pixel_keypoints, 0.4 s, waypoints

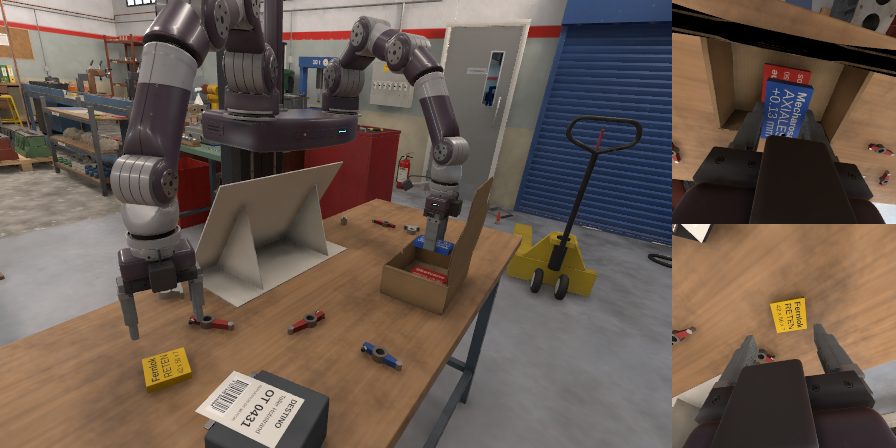R -264 149 554, -6 92 38, -84 16 -51, 81. L 245 43 886, -7 93 35, -54 26 -80, 54. Base. Camera 463, 7 -93 -36

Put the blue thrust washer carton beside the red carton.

R315539491358630490287657488 L605456500592530505601519496 B500500500
